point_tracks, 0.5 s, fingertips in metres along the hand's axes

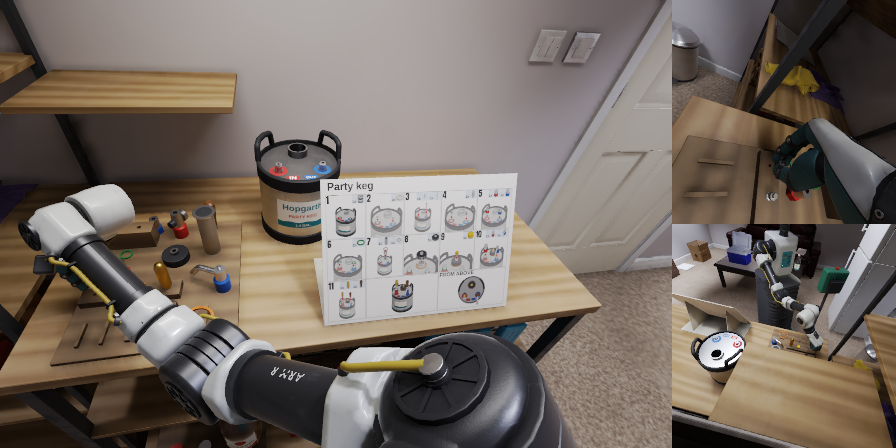R -489 114 646, -8 75 66, -97 -19 11, 1, tips 15 37 124, 24 51 126, 6 55 125, -10 41 61, -21 40 55. Base. Head -56 38. Camera 609, 7 -75 -65
0: (57.6, 237.0, 0.567)
1: (91.6, 282.1, 0.645)
2: (81.9, 279.8, 0.647)
3 thumb: (0.015, 0.037, 0.124)
4 index: (0.024, 0.051, 0.126)
5 middle: (0.006, 0.055, 0.125)
6 ring: (-0.010, 0.041, 0.061)
7 little: (-0.021, 0.040, 0.055)
base: (0.000, 0.000, 0.000)
head: (-0.979, 0.663)

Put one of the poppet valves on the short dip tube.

0: (108.3, 195.6, 0.577)
1: (135.4, 244.9, 0.655)
2: (126.4, 242.8, 0.657)
3 thumb: (0.016, 0.041, 0.123)
4 index: (0.023, 0.050, 0.126)
5 middle: (0.007, 0.052, 0.125)
